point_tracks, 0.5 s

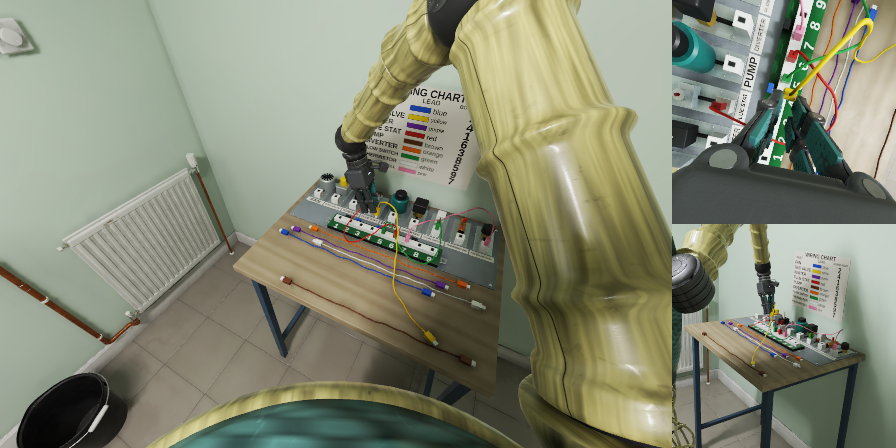R 111 -60 857, 31 78 54, -46 62 -64, 15. Base. Camera 685, 0 -72 -69
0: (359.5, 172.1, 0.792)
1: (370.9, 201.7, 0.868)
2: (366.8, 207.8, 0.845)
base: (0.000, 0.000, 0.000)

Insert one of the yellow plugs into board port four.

0: (358.8, 177.3, 0.805)
1: (369.7, 206.6, 0.879)
2: (366.5, 211.5, 0.861)
